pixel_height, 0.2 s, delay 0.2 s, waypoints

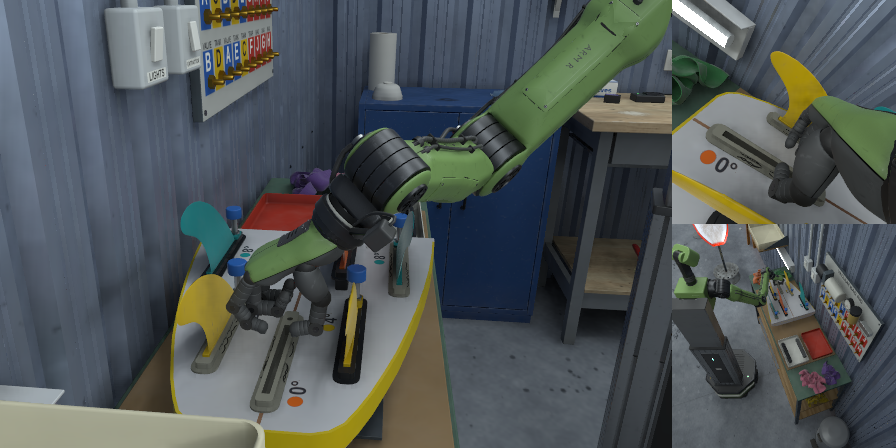R -59 358 572, -4 100 1, -99 -4 10, 12, tips 17 28 106, 17 66 107, 6 43 74, -10 40 66. Base. Camera 485, 0 36 93, 100 -1 0

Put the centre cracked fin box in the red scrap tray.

R279345114499500500501t500499500i500499500m500500500r500500499 B500500500
